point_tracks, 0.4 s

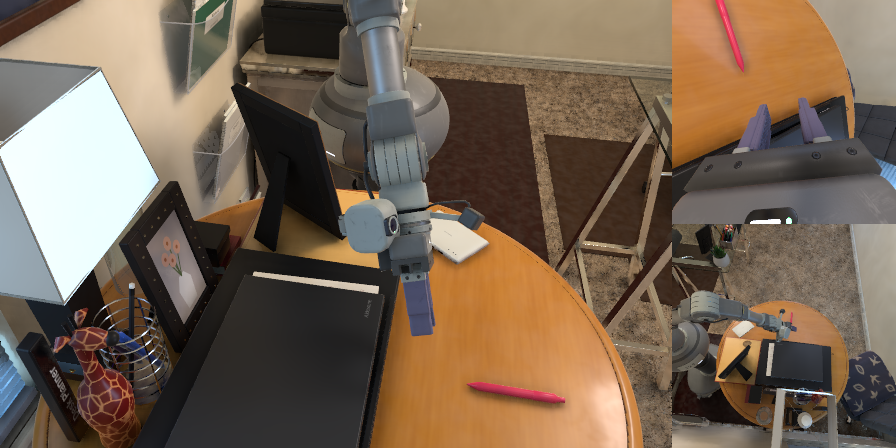R 119 135 762, 15 99 0, -23 4 -97, 40. Camera 1468, 0 -77 -63
0: (408.6, 234.8, 0.762)
1: (423.4, 316.7, 0.791)
2: (420.0, 326.0, 0.733)

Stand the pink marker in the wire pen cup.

0: (429.6, 258.3, 0.733)
1: (458.5, 323.6, 0.791)
2: (456.3, 347.4, 0.736)
